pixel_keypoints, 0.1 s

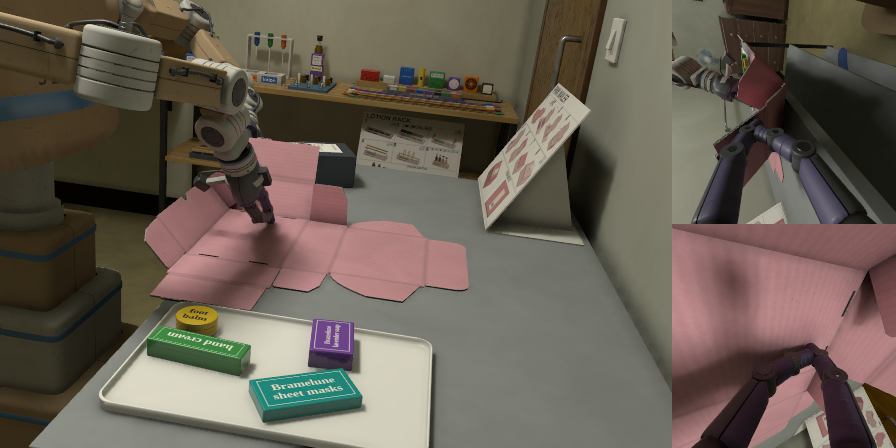R -124 6 1225, 21 68 70, 5 -72 69, 0, tips 0 26 136, 0 33 156. L -179 -107 1399, 13 69 -71, -16 72 67, 0, tips 0 -26 136, 0 -33 156. Base. Camera 1212, 10 -94 -33

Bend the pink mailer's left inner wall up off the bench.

R409437504428518501429506502t500505495i500470495 L415342470410411478411400476t500494495i500511499 B500500500
